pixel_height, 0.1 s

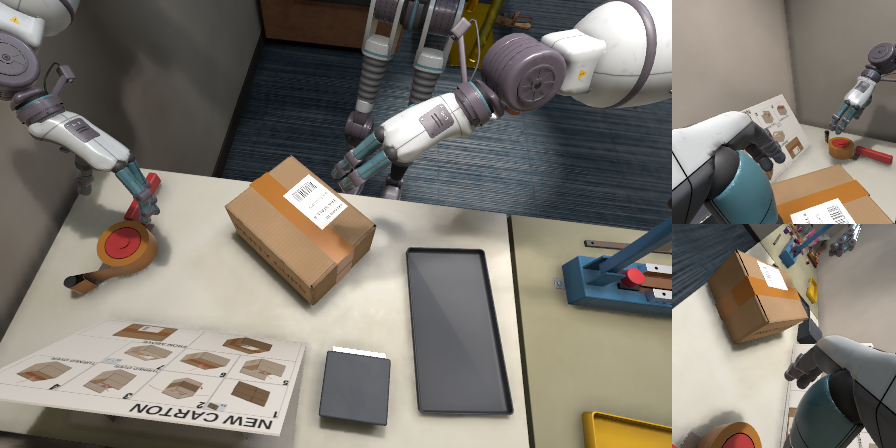R -399 606 355, -12 92 -36, 95 0 -32, 119, tips 22 -13 152, 30 129 154, 5 130 155. L 66 493 372, -47 87 15, 67 24 70, 97, tips 21 0 153, 29 -117 155, 6 -116 155. Base. Camera 784, 3 89 45, 100 -3 0

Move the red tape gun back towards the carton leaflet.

R117193188501499499500i500500500m500500500 L365159291500500500501t499501500i500500500 B500500500
